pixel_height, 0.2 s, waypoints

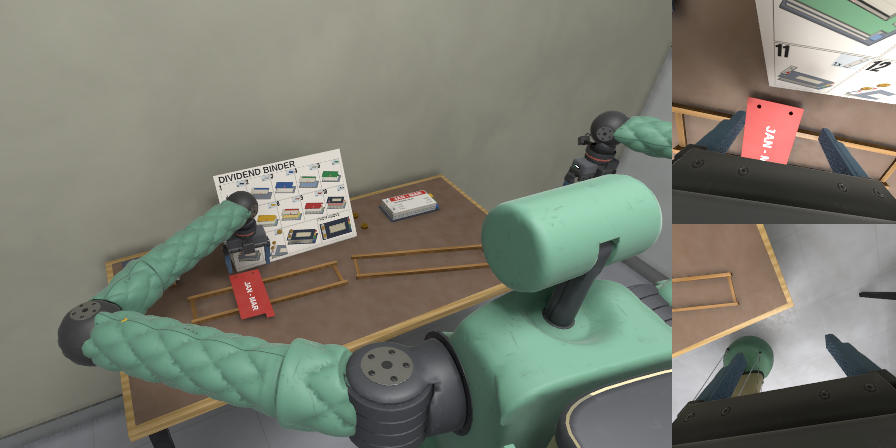R 698 708 1050, 0 100 0, 96 0 28, 110. L -239 934 1000, 0 100 0, 93 0 36, 102. Base. Camera 996, 1 61 79, 100 -2 0

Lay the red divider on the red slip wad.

R580196288500500500500 L243267049500500500500 B500500500
